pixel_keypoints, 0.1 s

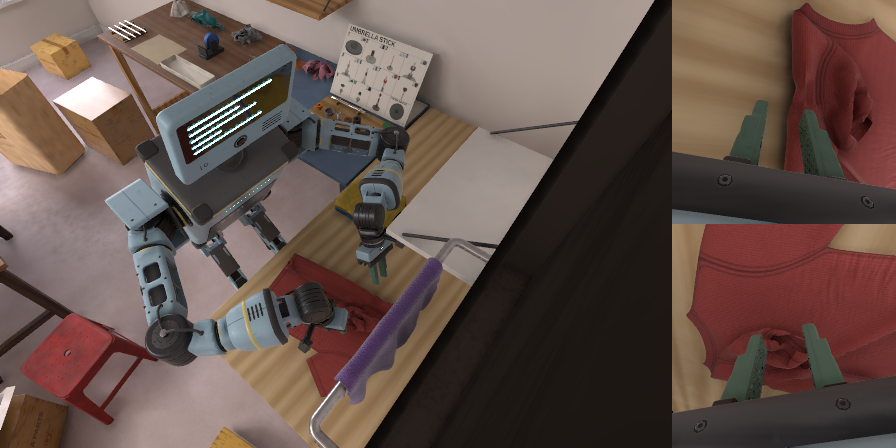R -2 282 1005, 26 51 82, -94 -7 33, 34. L 130 157 1109, 19 87 46, -65 46 -60, 30. Base. Camera 1854, -4 -58 -81

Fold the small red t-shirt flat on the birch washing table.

R494631507513657506494648507 L533505500533560508545548504 B500500500
